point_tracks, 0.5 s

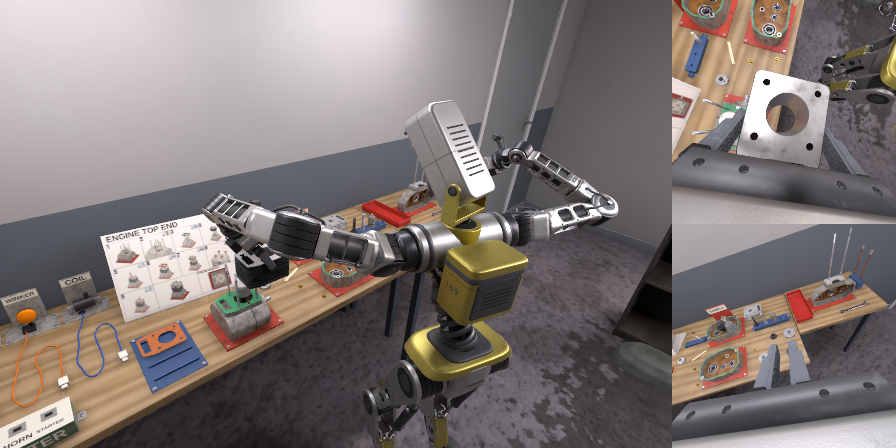R 511 -202 1363, -48 17 86, 83 -23 51, 14. L -214 93 1018, 35 63 70, 65 38 -66, 98. Base. Camera 893, 4 -88 -47
0: (496.1, 160.1, 1.260)
1: (466.0, 170.9, 1.355)
2: (471.7, 169.5, 1.372)
10: (237.3, 229.7, 0.934)
11: (270.9, 264.9, 0.979)
12: (249.7, 246.9, 1.057)
base: (0.000, 0.000, 0.000)

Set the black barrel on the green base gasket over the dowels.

0: (496.3, 160.2, 1.261)
1: (466.2, 171.0, 1.355)
2: (471.9, 169.6, 1.372)
10: (224.3, 234.4, 0.929)
11: (257.8, 268.5, 0.978)
12: (239.1, 251.4, 1.049)
